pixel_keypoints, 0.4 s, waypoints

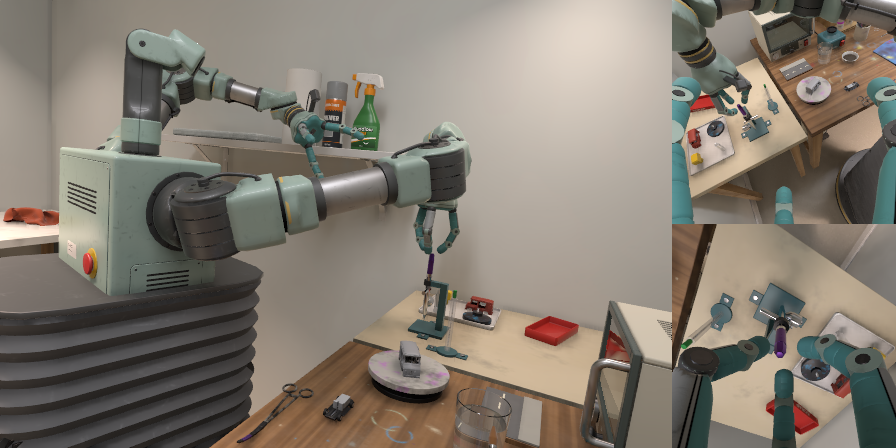R 221 52 1006, -9 99 14, 46 -8 88, 28, tips 0 -22 147, 19 11 147, -19 11 147. L -12 -169 1029, 54 63 -56, -55 -23 -80, 142, tips 0 82 147, 71 -41 147, -71 -41 147. Base. Camera 370, 9 -99 -14

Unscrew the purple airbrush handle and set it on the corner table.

R600468502590547499596542505i500500500m500500500 L469354499 B500500500
